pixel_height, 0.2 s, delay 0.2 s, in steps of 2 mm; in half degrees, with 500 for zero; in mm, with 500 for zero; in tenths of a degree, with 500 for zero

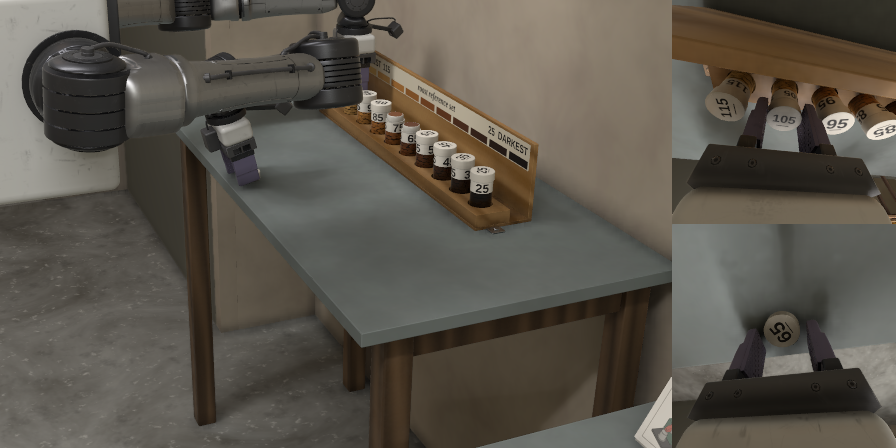R -157 681 1746, 22 97 10, 39 0 -92, 52. L 41 611 2047, 0 100 0, 39 0 -92, 38. Base. Camera 1518, 0 41 91, 100 -1 0

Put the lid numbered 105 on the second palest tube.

R241169419500500500478 L352083453500500500515 B500500500
